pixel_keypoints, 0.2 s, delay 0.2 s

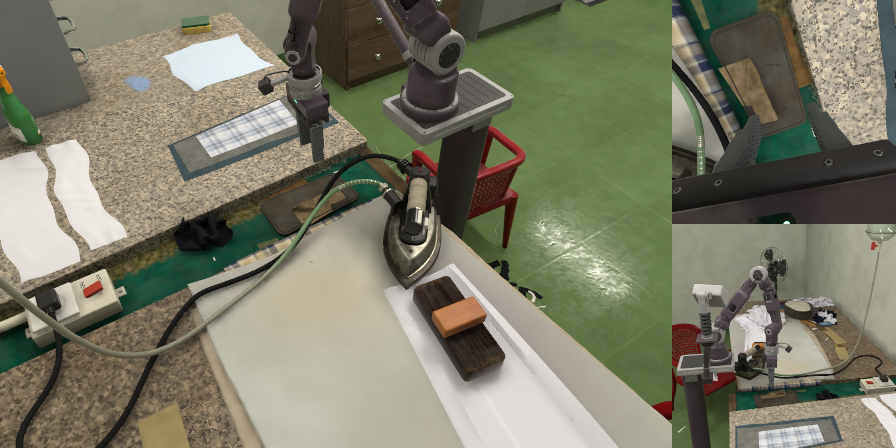R -54 -171 1144, 4 68 73, -45 -64 62, 57. Camera 819, -2 -69 -73

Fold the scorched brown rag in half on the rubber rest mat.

R467362504477438509472416499
